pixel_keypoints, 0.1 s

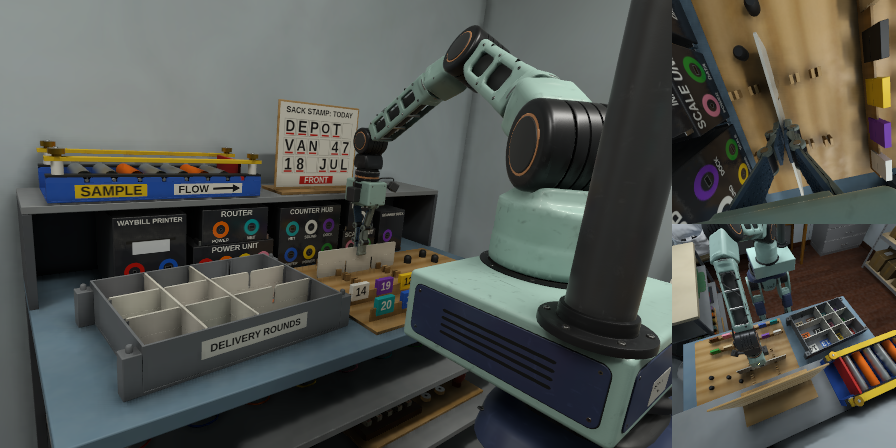R 64 63 1144, -8 97 23, 60 24 -76, 3. Base. Camera 1171, 9 -97 -23

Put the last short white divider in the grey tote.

R528451494522516492525518497 B500500500
